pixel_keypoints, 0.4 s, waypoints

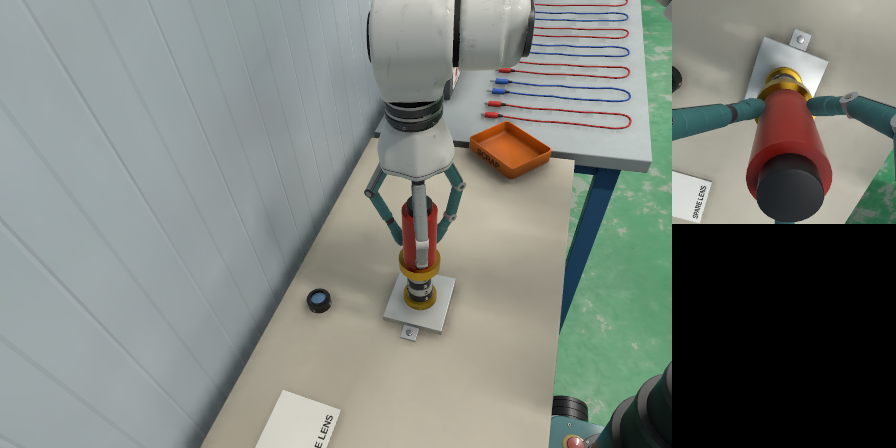R 112 28 624, 15 69 71, 84 29 -46, 39, tips 0 -24 199, 23 14 199, -23 14 199. Camera 614, -15 -69 -71

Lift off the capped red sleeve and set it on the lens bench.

R577380435565486440596500449t500513496i482489494m517489495
